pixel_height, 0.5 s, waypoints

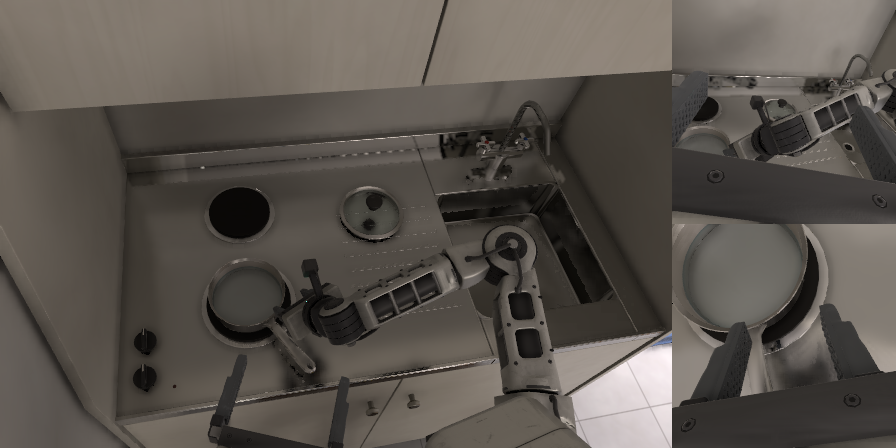R -5 923 440, -38 77 51, 79 -1 61, 54. L 0 594 188, 19 9 98, 98 0 -19, 110. Camera 1039, 7 82 56, 100 -9 0

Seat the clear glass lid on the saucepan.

R331255133494517497503 L291377445
